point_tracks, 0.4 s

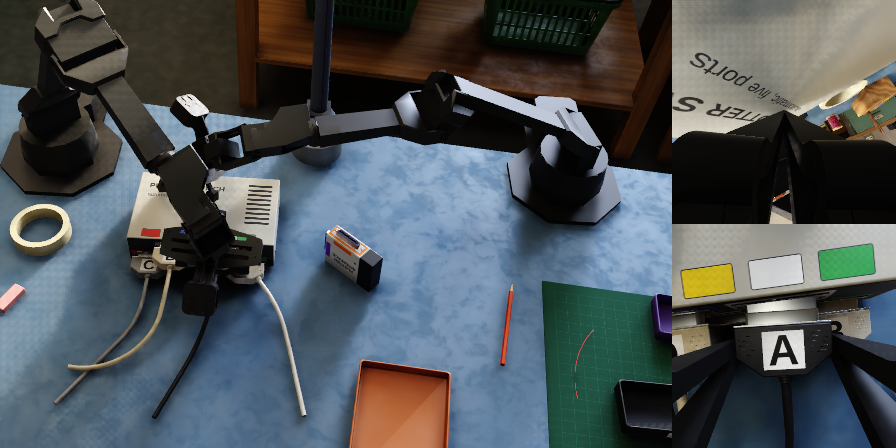R -190 66 1302, -3 34 94, 99 11 0, 61. L -295 -65 1370, -79 31 52, -45 28 -85, 0. Camera 1835, 6 -65 -76
0: (209.2, 239.6, 1.190)
1: (192.7, 260.9, 1.303)
2: (242.4, 266.5, 1.302)
10: (211.6, 159.6, 1.307)
11: (157.4, 185.9, 1.362)
12: (164.9, 183.0, 1.379)

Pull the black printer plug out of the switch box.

0: (201.8, 247.1, 1.171)
1: (187.0, 271.8, 1.282)
2: (233.5, 275.2, 1.283)
10: (211.6, 159.5, 1.308)
11: (157.3, 185.9, 1.362)
12: (164.7, 183.1, 1.379)
